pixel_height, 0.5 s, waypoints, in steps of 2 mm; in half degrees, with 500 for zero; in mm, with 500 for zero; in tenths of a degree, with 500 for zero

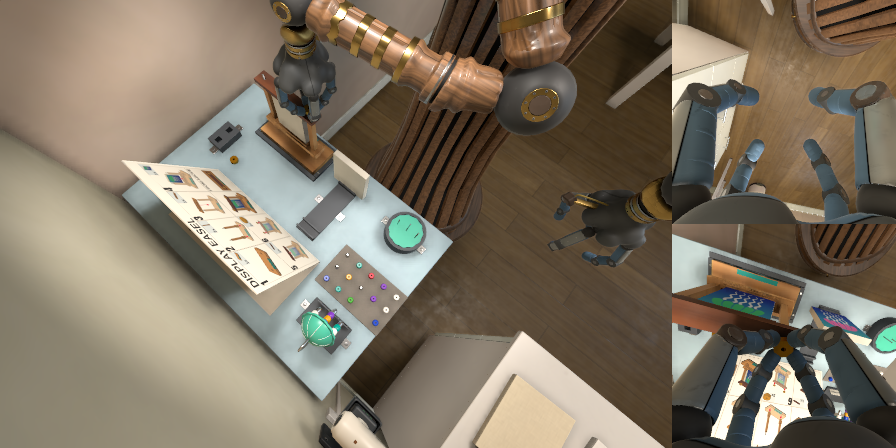R -73 674 516, 0 100 0, 33 0 -94, 19, tips 0 -20 178, 19 0 178, 0 19 179, -19 0 179. L 577 767 213, 0 100 0, -42 0 91, 90, tips 0 55 179, 55 0 179, 0 -55 179, -54 0 179. Base. Camera 1740, -1 95 30, 100 1 0

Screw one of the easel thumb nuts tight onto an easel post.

R309108530500570500485t500508496i486501493m499487493r515499492 L574234487500500500500t500500500i500500500m500500500r500500500 B500500500
